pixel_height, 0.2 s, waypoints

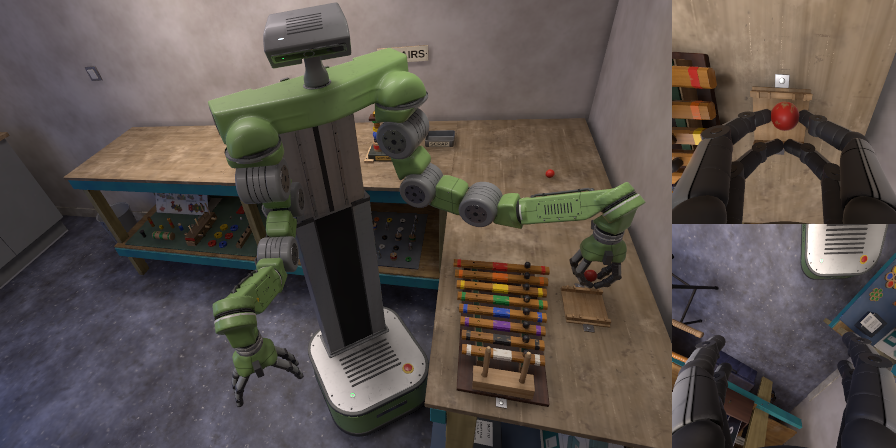R -297 853 501, 0 100 0, 92 0 38, 126, tips 18 -74 147, 18 74 147, -18 74 147, -18 -74 147. L 542 869 721, 1 100 0, 97 -1 -25, 26, tips 19 22 147, 18 -20 146, -18 -8 142, -18 8 143. Base. Camera 955, -10 62 78, 99 15 0

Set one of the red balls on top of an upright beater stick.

R267380102500500500500 L578294116501504501486t500489497i500515495m500500499r500499499 B500500500
